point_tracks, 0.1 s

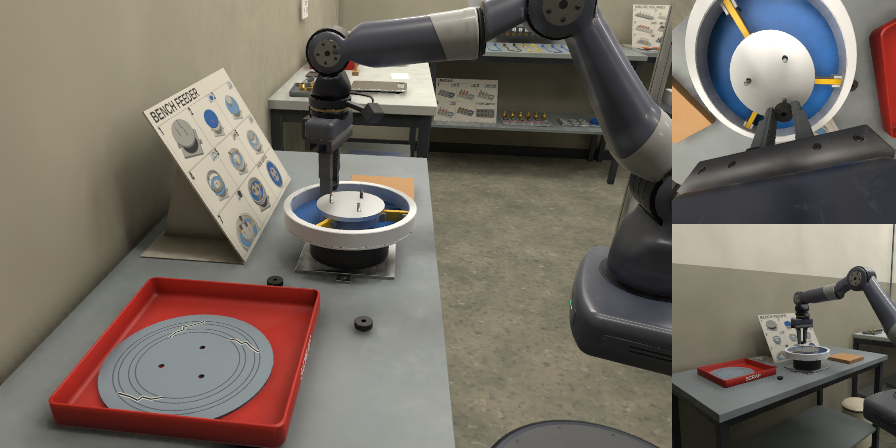R -11 -71 963, -1 91 42, -32 40 -86, 24. Camera 479, 1 -91 -42
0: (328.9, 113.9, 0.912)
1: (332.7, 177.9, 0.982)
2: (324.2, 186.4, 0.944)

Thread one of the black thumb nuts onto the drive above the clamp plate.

0: (329.3, 115.9, 0.913)
1: (330.9, 182.2, 0.972)
2: (327.1, 186.0, 0.955)
